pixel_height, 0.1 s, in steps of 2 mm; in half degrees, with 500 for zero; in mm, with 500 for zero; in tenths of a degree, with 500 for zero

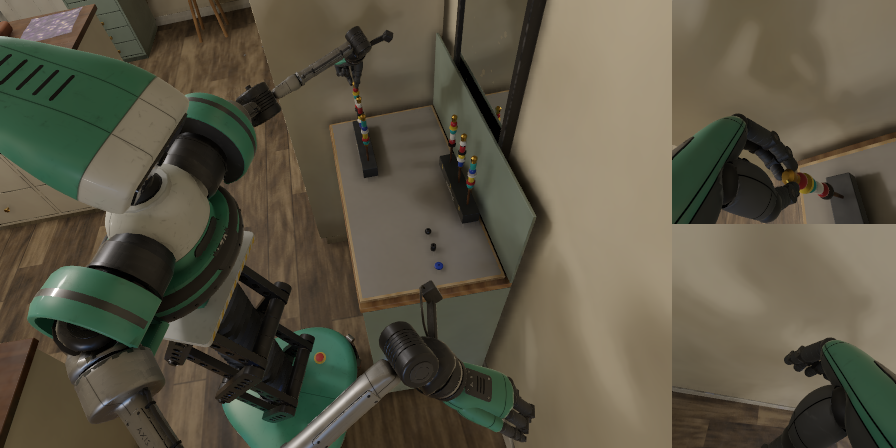R 118 707 182, 0 100 0, 97 0 -23, 96, tips 15 -12 123, 21 106 124, 4 106 125, -13 107 122, -28 104 102. L -57 825 1224, -1 100 -1, 39 0 -92, 8, tips 15 -36 124, 24 -59 125, 6 -58 125, -10 -40 60, -21 -40 55. Base. Camera 1865, -11 78 61, 99 14 0

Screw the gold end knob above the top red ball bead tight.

R478400579 L354082520500556499492t502485494i498509496m500508497r500500498l500500498 B500500500
